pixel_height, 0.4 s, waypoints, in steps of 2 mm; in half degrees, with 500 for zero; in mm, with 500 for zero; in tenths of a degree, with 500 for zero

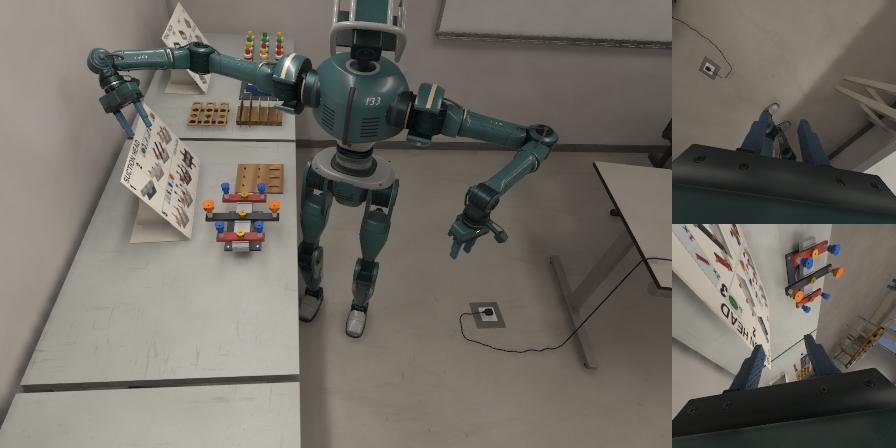R -538 788 1117, 48 75 -46, 86 -49 12, 55. L 427 928 808, 0 100 -1, -87 -1 -49, 40. Base. Camera 1970, 5 72 69, 100 -7 0

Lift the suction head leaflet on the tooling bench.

R161136591500500499500 L460250521 B500500500
